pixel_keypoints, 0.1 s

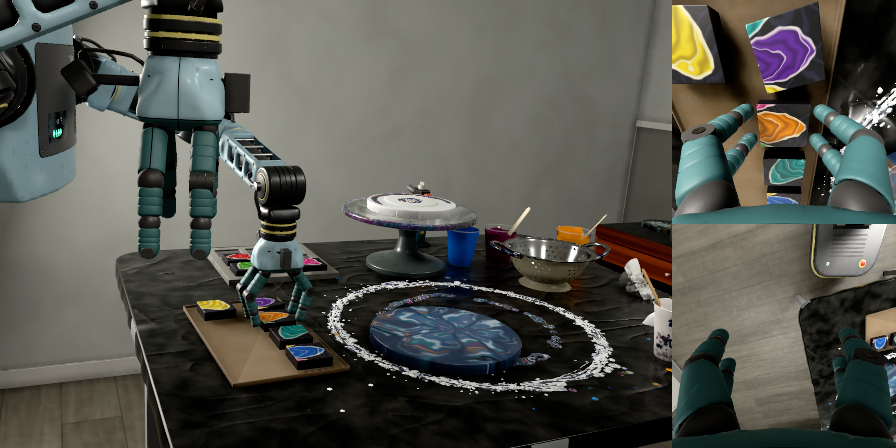R -128 -3 561, -6 97 23, -14 -24 96, 112, tips 19 -66 131, 19 66 131, -19 66 131, -19 -66 131. L -105 154 1151, -6 97 23, 91 -4 41, 62, tips 19 39 131, 19 -39 131, -19 -39 131, -19 38 131. Base. Camera 440, 6 -97 -23

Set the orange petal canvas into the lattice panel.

R347274500339524500352469500 L441532500459629499418636501t500495500i500505500m500505500r500495500 B500500500
